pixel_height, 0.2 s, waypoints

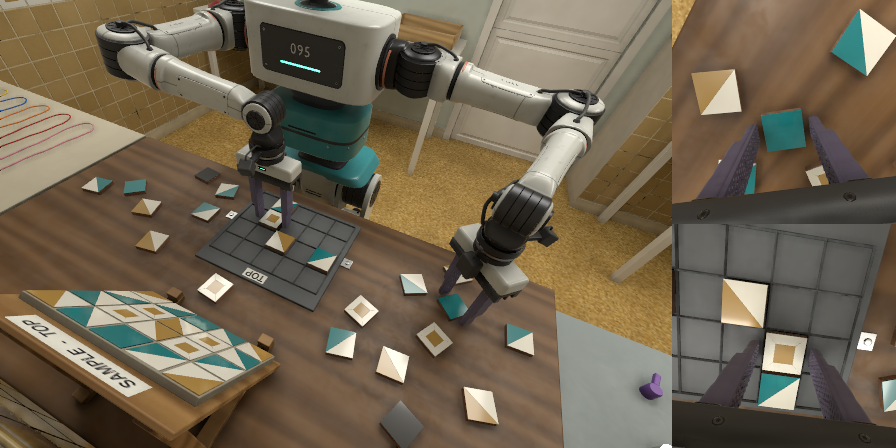R -104 528 533, 0 100 0, -91 0 42, 62. L 289 536 324, 0 100 0, 32 0 -95, 62. Base. Camera 555, 6 71 70, 100 -9 0

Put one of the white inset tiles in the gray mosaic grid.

R272215027500500500502 L455303019500500500460 B500500500
